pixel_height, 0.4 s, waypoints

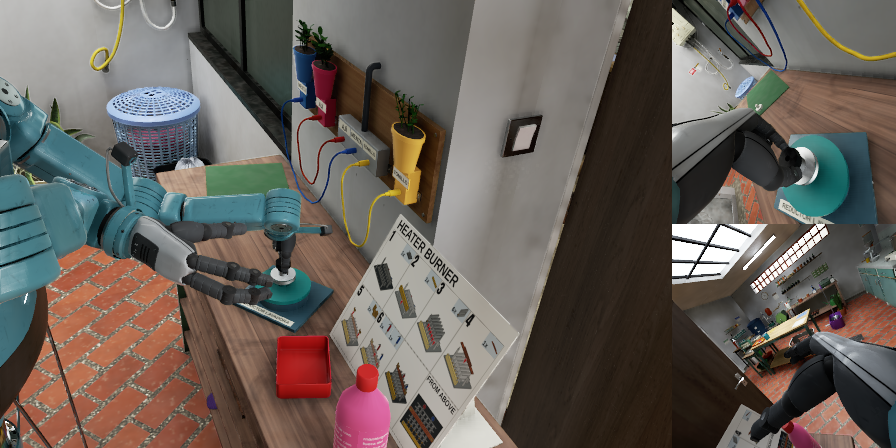R -85 428 586, 90 25 36, 36 3 -93, 96, tips 15 -12 123, 21 106 124, 4 106 125. L -77 773 1039, 0 100 0, 21 0 -98, 15, tips 15 -25 124, 16 -66 125, 6 -45 62. Base. Camera 877, 3 54 84, 100 -5 0

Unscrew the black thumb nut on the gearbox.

R248254449 L282260107500513500501t500501500i500499500m500500500
